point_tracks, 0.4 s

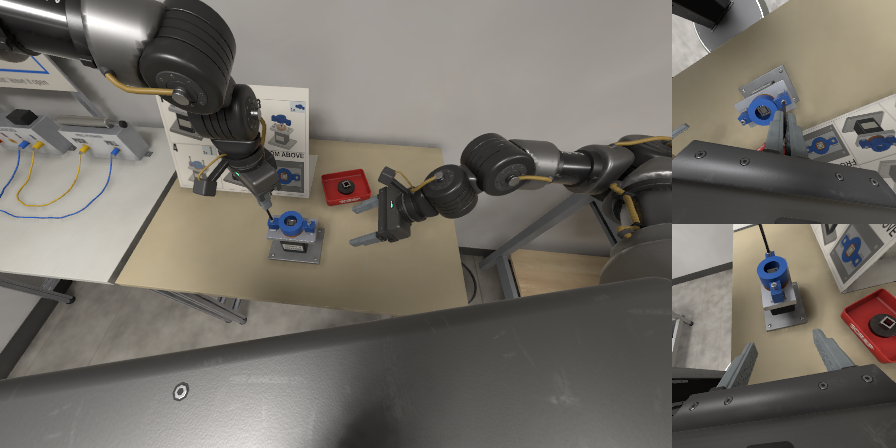R 49 3 552, -73 28 63, 11 -85 51, 78. L -153 -47 509, 0 51 86, -70 -62 37, 5. Base. Head -8 59. Camera 1467, 0 -52 -86
0: (403.4, 207.3, 0.477)
1: (354.9, 243.2, 0.527)
2: (357.5, 206.8, 0.577)
10: (245.4, 159.0, 0.406)
11: (259.9, 197.5, 0.514)
12: (266.7, 204.3, 0.505)
base: (0.000, 0.000, 0.000)
head: (-0.146, 1.030)

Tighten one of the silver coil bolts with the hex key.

0: (403.2, 207.2, 0.477)
1: (354.8, 243.0, 0.527)
2: (357.5, 206.8, 0.577)
10: (245.6, 159.4, 0.408)
11: (264.9, 197.4, 0.516)
12: (262.1, 204.9, 0.506)
